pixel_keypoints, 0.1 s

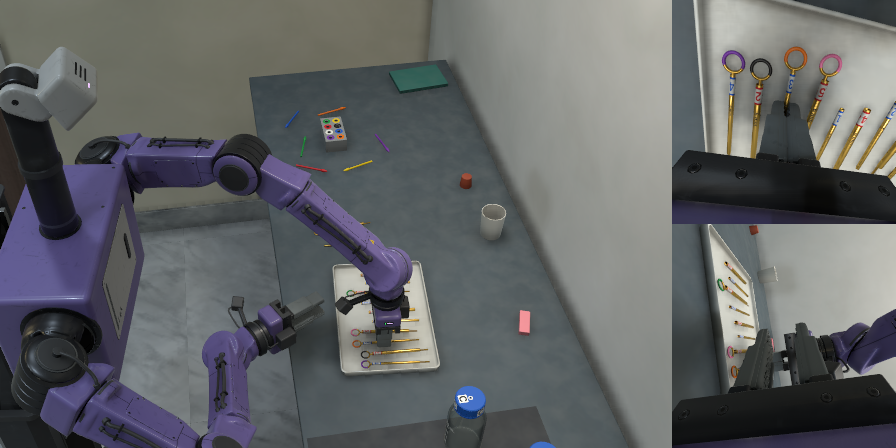R -41 164 1668, 81 -41 43, 0 -73 -69, 26. L 99 237 1709, 0 73 69, -8 -68 72, 4. Camera 1364, 0 -73 -69

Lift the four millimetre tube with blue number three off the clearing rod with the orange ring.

R429661500 L549601492546654491547664493
